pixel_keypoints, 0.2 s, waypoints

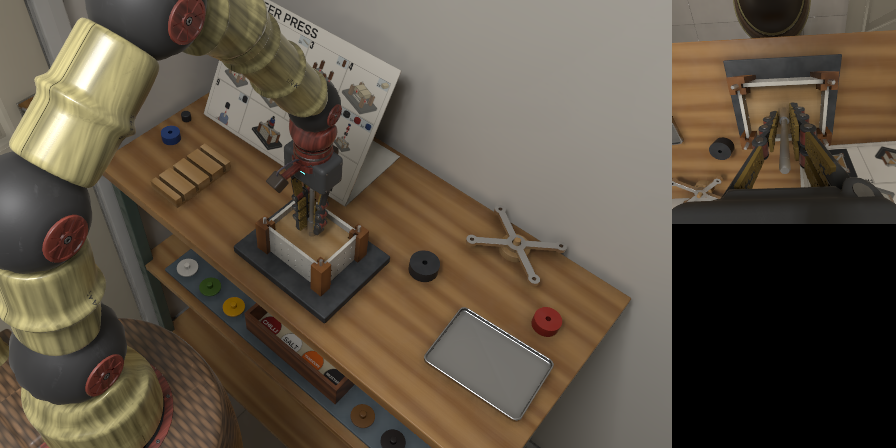R -43 -6 1242, -3 63 78, -74 -54 40, 18. Base. Camera 1081, 3 -62 -78

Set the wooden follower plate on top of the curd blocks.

R476427500485505498466482502 B501500500
